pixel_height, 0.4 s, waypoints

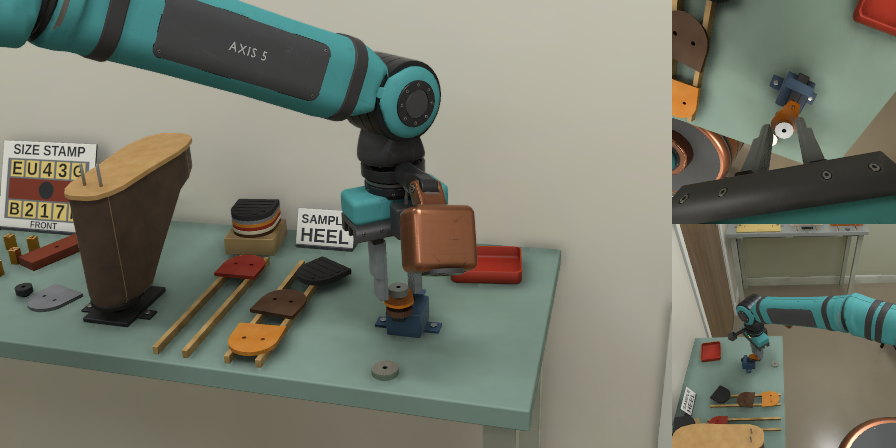R 41 456 863, 0 100 0, 95 0 33, 31. Camera 534, -3 40 92, 100 7 0

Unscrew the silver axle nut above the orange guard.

R397283079500488500469
